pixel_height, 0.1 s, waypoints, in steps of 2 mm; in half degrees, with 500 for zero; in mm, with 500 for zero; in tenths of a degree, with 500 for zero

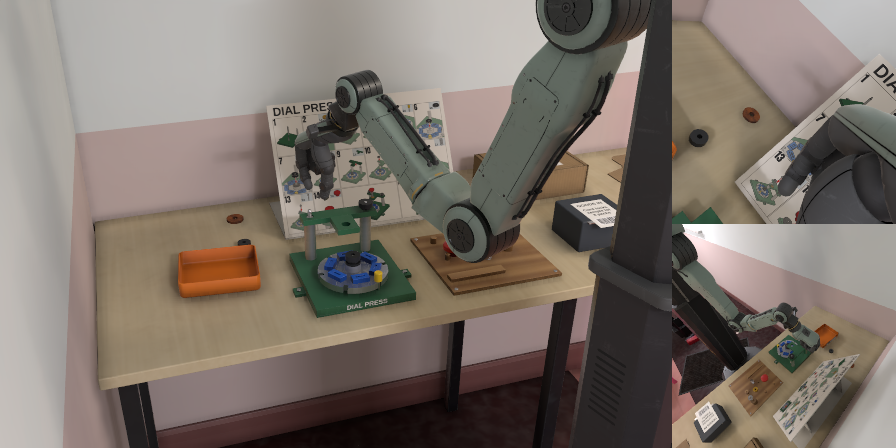R -50 651 1386, 0 100 0, -57 0 82, 21, tips 19 28 149, 20 84 150, 8 52 89, -13 48 80. Base. Camera 1588, -1 47 88, 100 1 0

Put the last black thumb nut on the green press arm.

R291188463500486501499t500500500i500500501m500500500r500500500 B500500500
